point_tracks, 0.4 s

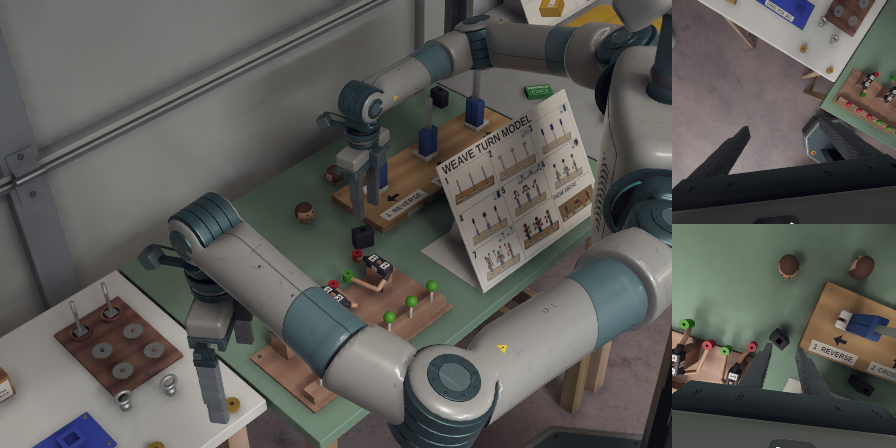R 62 -37 1975, 6 76 65, 57 -56 60, 43. L -141 203 1280, 5 76 65, 17 -65 74, 128. Base. Camera 1357, -5 -76 -65
0: (362.7, 159.1, 1.898)
1: (356.5, 213.6, 1.956)
2: (373.1, 196.9, 1.995)
10: (219.7, 310.7, 1.203)
11: (244.2, 332.6, 1.335)
12: (217.0, 416.4, 1.225)
base: (0.000, 0.000, 0.000)

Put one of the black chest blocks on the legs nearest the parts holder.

0: (359.7, 173.5, 1.912)
1: (353.1, 227.2, 1.970)
2: (369.4, 210.4, 2.009)
10: (220.7, 310.2, 1.202)
11: (244.9, 332.1, 1.335)
12: (217.8, 415.9, 1.225)
